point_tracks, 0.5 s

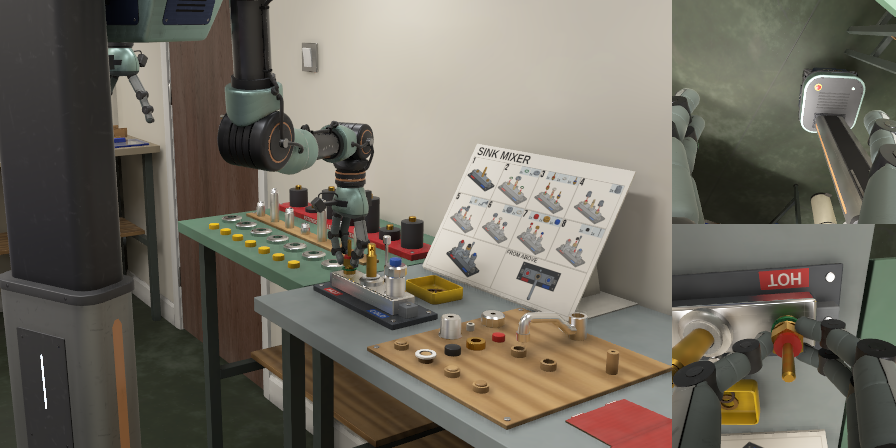R 29 68 1654, 0 97 24, -53 -20 82, 14, tips 0 -15 144, 12 17 146, -12 16 145. L -474 -245 1865, 0 97 24, 87 12 -48, 126, tips 0 75 145, 12 -74 147, -12 -74 147. Base. Camera 531, 0 -97 -24
0: (349.5, 197.9, 1.626)
1: (354.1, 259.0, 1.640)
2: (344.8, 255.0, 1.669)
3: (0.000, -0.015, 0.144)
4: (0.012, 0.017, 0.146)
5: (-0.012, 0.016, 0.145)
10: (119.7, 59.0, 1.837)
11: (147.9, 115.3, 1.830)
12: (99.3, 111.9, 1.901)
13: (0.000, 0.075, 0.145)
14: (0.012, -0.074, 0.147)
15: (-0.012, -0.074, 0.147)
base: (0.000, 0.000, 0.000)

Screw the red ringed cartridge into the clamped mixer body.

0: (348.7, 198.3, 1.625)
1: (346.2, 258.7, 1.646)
2: (351.1, 256.2, 1.663)
3: (0.000, 0.012, 0.129)
4: (0.012, -0.007, 0.135)
5: (-0.012, -0.005, 0.137)
10: (119.6, 59.0, 1.837)
11: (147.8, 115.3, 1.830)
12: (99.3, 111.9, 1.901)
